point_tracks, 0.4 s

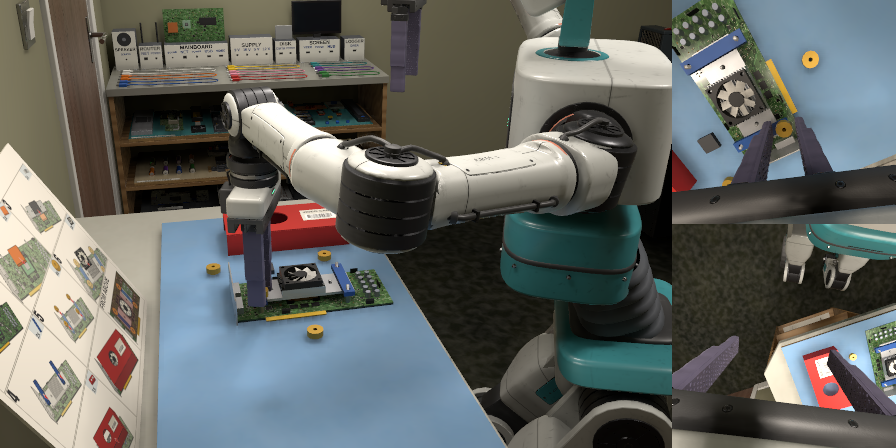R 123 -265 1228, 0 91 41, -26 40 -88, 128. L -108 94 975, 0 91 41, -10 41 -91, 32. Base. Camera 1393, 0 -91 -41
0: (406.7, 5.5, 1.178)
1: (410.6, 67.0, 1.293)
2: (396.2, 84.4, 1.163)
10: (255.2, 211.5, 0.925)
11: (255.1, 298.3, 0.951)
12: (262.7, 280.0, 0.999)
base: (0.000, 0.000, 0.000)

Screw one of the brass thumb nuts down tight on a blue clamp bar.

0: (406.7, 5.5, 1.178)
1: (410.5, 67.1, 1.293)
2: (396.1, 84.4, 1.163)
10: (255.0, 210.7, 0.925)
11: (271.1, 294.7, 0.958)
12: (247.2, 282.0, 0.991)
